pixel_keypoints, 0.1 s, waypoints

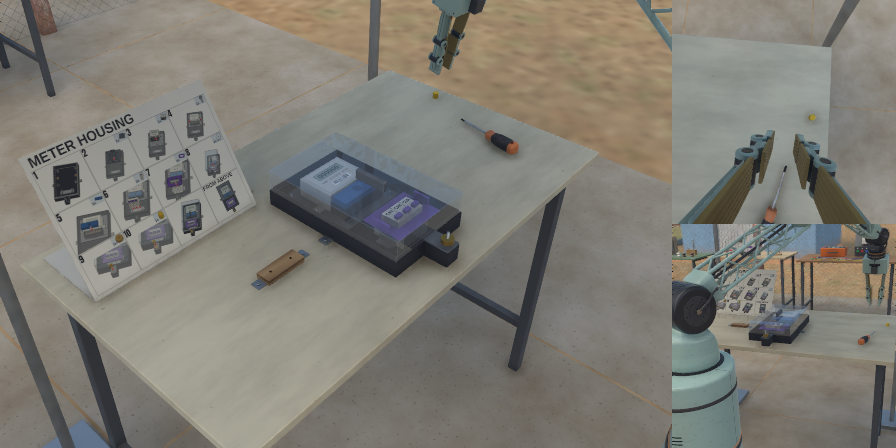R 275 -421 1832, -13 68 72, 72 -43 54, 33. Camera 966, 0 -78 -62

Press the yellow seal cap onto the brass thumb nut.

R614194538595255539609248537
